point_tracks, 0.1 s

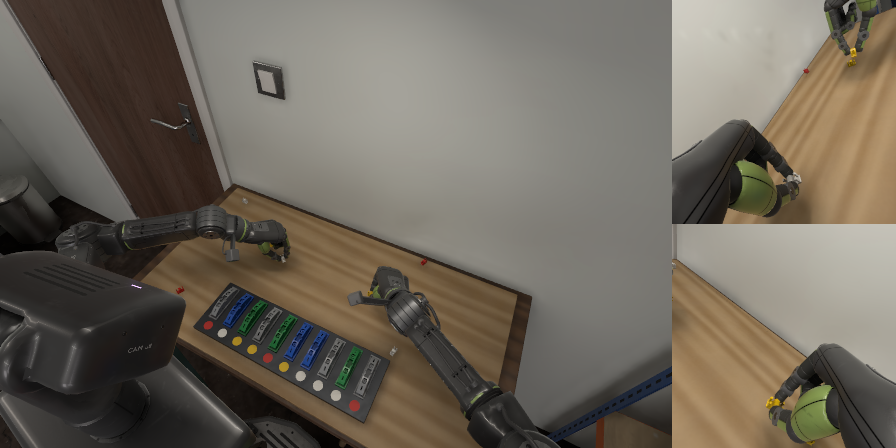R 94 170 904, -23 46 86, 14 -85 50, 0, tips 15 36 124, 16 56 126, 6 45 65, -10 41 58, -22 41 52. L -147 86 986, 22 64 74, -90 42 -10, 0, tips 15 -36 125, 16 -56 126, 6 -44 64, -10 -42 58, -22 -41 52. Base. Camera 883, -1 -67 -74
0: (389.8, 274.8, 0.801)
1: (372.3, 295.0, 0.899)
2: (373.0, 287.4, 0.909)
3: (0.015, 0.036, 0.124)
4: (0.016, 0.056, 0.126)
5: (0.006, 0.045, 0.065)
6: (-0.010, 0.041, 0.058)
7: (-0.022, 0.041, 0.052)
10: (265.3, 226.9, 0.897)
11: (277.7, 256.3, 0.985)
12: (284.4, 253.1, 0.987)
13: (0.015, -0.036, 0.125)
14: (0.016, -0.056, 0.126)
15: (0.006, -0.044, 0.064)
16: (-0.010, -0.042, 0.058)
17: (-0.022, -0.041, 0.052)
base: (0.000, 0.000, 0.000)

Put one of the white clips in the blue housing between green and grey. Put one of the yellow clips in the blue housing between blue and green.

0: (380.3, 279.4, 0.794)
1: (362.5, 300.2, 0.889)
2: (362.1, 292.4, 0.899)
3: (0.016, 0.043, 0.122)
4: (0.017, 0.049, 0.123)
6: (-0.010, 0.042, 0.058)
7: (-0.021, 0.041, 0.053)
10: (256.7, 232.0, 0.887)
11: (270.9, 261.8, 0.973)
12: (277.8, 259.1, 0.973)
13: (0.016, -0.046, 0.122)
14: (0.017, -0.047, 0.123)
17: (-0.021, -0.041, 0.052)
